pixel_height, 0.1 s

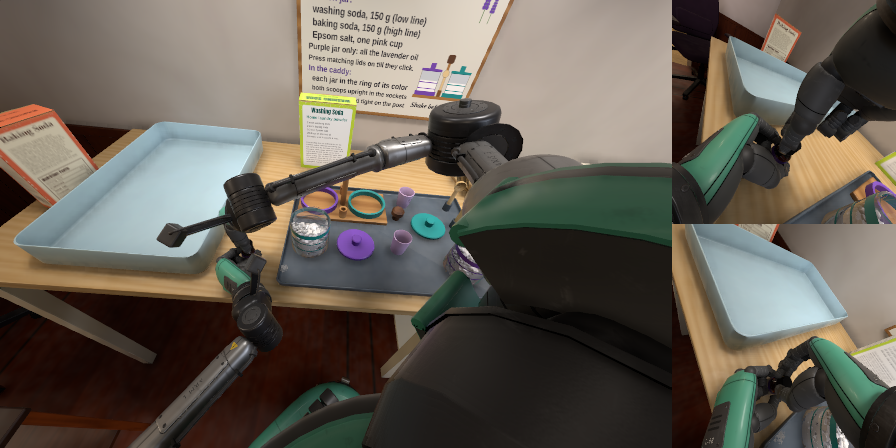R -168 420 311, 0 100 -1, -57 1 82, 10, tips 11 32 123, 22 53 122, 6 62 124, -10 43 56, -22 42 51. L -162 464 331, 14 40 91, 99 -1 -15, 0, tips 6 -34 122, 18 -47 120, 6 -46 60, -10 -43 55, -22 -42 51. Base. Head -42 42. Camera 494, 6 73 68, 100 -8 0

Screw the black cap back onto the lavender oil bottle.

R241242074501511500490t509524492i500496499m500486495r500500500l500500500 L250250027500499500500t499474489i504520486m500501503r500500500l500500500 B500500500
